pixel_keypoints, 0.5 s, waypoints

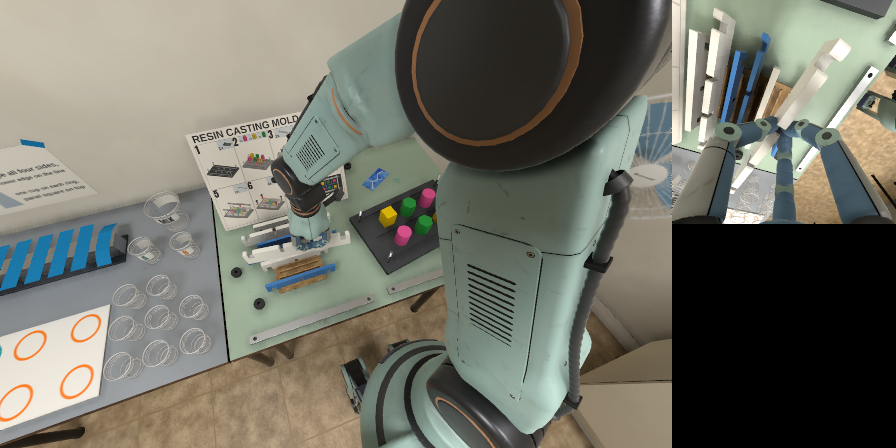R -60 46 650, 0 54 84, 22 82 -53, 4, tips 0 -15 146, 4 5 145, -6 5 144. Base. Camera 1515, 0 -55 -84

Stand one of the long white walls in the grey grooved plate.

R505436522511476522500491516t500525485i473482475m525484478 B500500500
